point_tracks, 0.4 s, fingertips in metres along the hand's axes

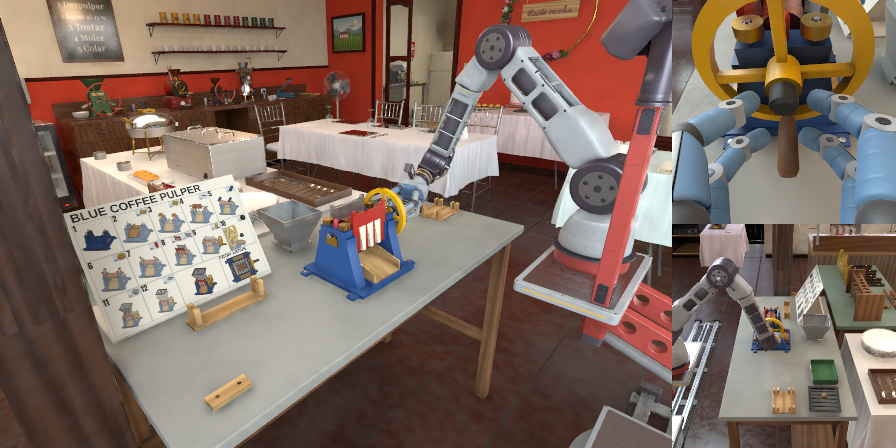R 172 -31 1177, -61 69 -39, -70 -24 67, 38, tips 18 -27 146, 18 27 146, -18 21 146, -18 -21 146. Base. Camera 550, -3 -92 -38
0: (413.5, 186.7, 1.224)
1: (400.2, 215.0, 1.157)
2: (384.7, 210.7, 1.196)
3 thumb: (0.018, -0.027, 0.146)
4 index: (0.018, 0.027, 0.146)
5 middle: (-0.018, 0.021, 0.146)
6 ring: (-0.018, -0.021, 0.146)
base: (0.000, 0.000, 0.000)

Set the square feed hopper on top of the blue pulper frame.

0: (414.8, 185.7, 1.228)
1: (401.4, 213.9, 1.161)
2: (386.2, 209.7, 1.199)
3 thumb: (0.019, -0.026, 0.146)
4 index: (0.018, 0.026, 0.146)
5 middle: (-0.018, 0.025, 0.147)
6 ring: (-0.018, -0.026, 0.146)
